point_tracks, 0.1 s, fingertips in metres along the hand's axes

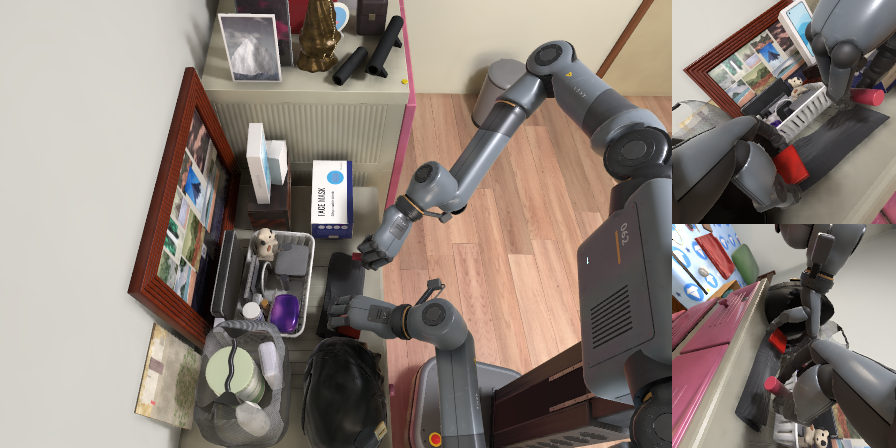R 65 71 993, -61 37 71, -30 72 -63, 3, tips 16 33 122, 25 61 124, 6 45 64, -14 43 56. L 35 200 947, -31 40 86, 91 38 15, 47, tips 16 -16 124, 27 -80 125, 6 -80 125, -15 -79 121. Camera 2058, 2 -51 -86
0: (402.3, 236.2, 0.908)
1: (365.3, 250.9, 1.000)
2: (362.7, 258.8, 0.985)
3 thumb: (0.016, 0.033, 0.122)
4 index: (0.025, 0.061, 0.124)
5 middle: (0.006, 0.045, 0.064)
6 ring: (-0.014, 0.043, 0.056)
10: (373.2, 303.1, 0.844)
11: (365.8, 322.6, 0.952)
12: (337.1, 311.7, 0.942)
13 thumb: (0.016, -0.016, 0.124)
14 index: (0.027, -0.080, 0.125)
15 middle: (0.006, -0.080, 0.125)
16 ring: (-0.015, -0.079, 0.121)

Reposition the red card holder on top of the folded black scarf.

0: (394.6, 246.3, 0.906)
1: (357.9, 260.7, 0.997)
2: (355.6, 267.7, 0.984)
3 thumb: (0.018, 0.041, 0.120)
4 index: (0.025, 0.053, 0.121)
5 middle: (0.006, 0.044, 0.064)
6 ring: (-0.013, 0.042, 0.057)
10: (370.7, 303.3, 0.852)
11: (360.9, 321.8, 0.959)
12: (338.7, 313.4, 0.951)
13 thumb: (0.018, -0.033, 0.121)
14 index: (0.026, -0.070, 0.124)
15 middle: (0.006, -0.075, 0.124)
16 ring: (-0.016, -0.077, 0.121)
